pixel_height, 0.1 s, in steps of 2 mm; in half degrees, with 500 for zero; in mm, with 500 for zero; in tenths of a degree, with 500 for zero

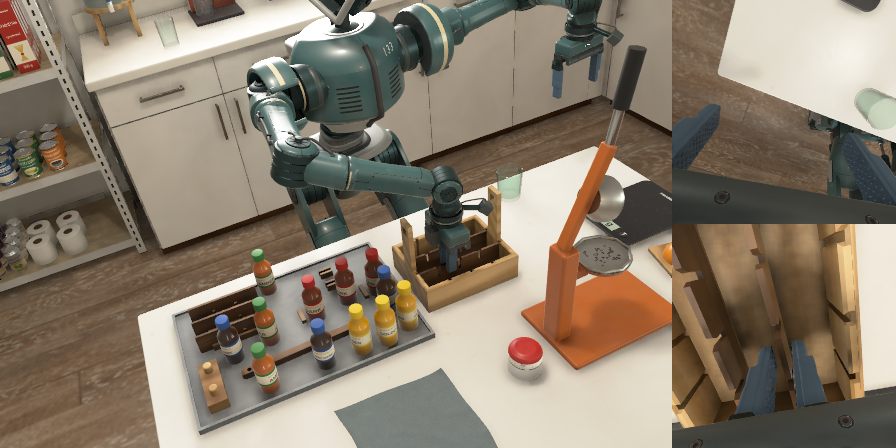R 109 911 1000, -1 100 1, 37 1 -93, 16. L 479 722 1380, 0 100 0, -86 0 -51, 110. Base. Camera 1720, -9 61 79, 99 15 0

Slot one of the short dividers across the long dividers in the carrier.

R447255416500500500500 B500500500
